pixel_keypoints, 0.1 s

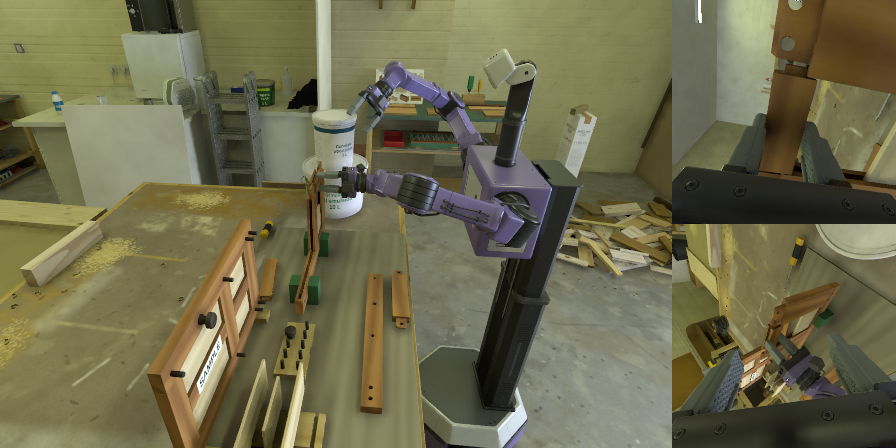R 83 -374 1440, -62 78 5, 59 43 68, 94. L -52 -144 1348, -99 -4 9, 1 86 52, 39. Base. Camera 866, 0 -86 -51

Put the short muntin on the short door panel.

R542305500512329497531360502 L519440503484447500483428505 B500500500
